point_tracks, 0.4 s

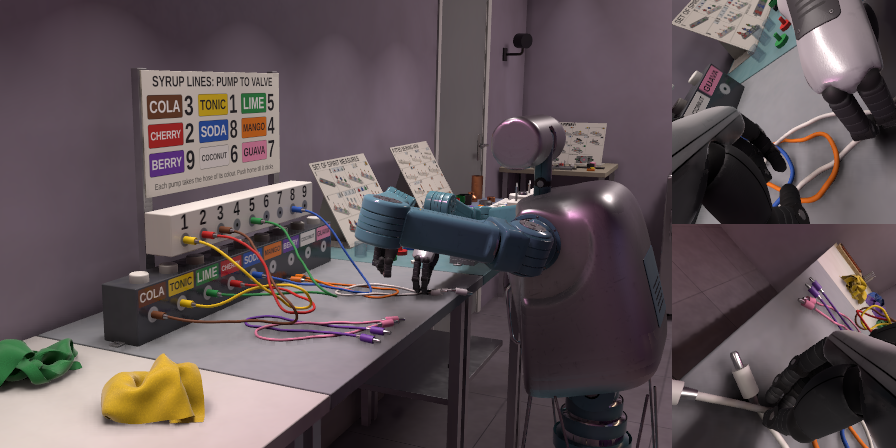R 216 158 1927, -10 98 20, -45 14 -88, 3, tips 15 38 124, 24 56 125, 6 55 125. L 114 129 1883, -9 98 18, 19 20 -96, 7, tips 17 -31 106, 18 -63 108, 6 -43 74. Base. Camera 520, 0 -98 -18
0: (427.5, 239.6, 1.903)
1: (423.4, 285.4, 1.937)
2: (420.1, 287.4, 1.917)
3: (0.015, 0.038, 0.124)
4: (0.024, 0.056, 0.125)
5: (0.006, 0.055, 0.125)
10: (386.9, 227.8, 1.862)
11: (383.2, 277.6, 1.870)
12: (380.4, 274.6, 1.897)
13: (0.017, -0.031, 0.106)
14: (0.018, -0.063, 0.108)
15: (0.006, -0.043, 0.074)
base: (0.000, 0.000, 0.000)

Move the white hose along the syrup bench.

0: (427.1, 240.0, 1.903)
1: (423.0, 285.8, 1.938)
2: (419.7, 287.8, 1.917)
3: (0.015, 0.037, 0.124)
4: (0.024, 0.057, 0.125)
5: (0.006, 0.056, 0.125)
10: (387.5, 246.5, 1.869)
11: (383.8, 296.0, 1.877)
12: (381.0, 292.8, 1.903)
13: (0.017, -0.030, 0.106)
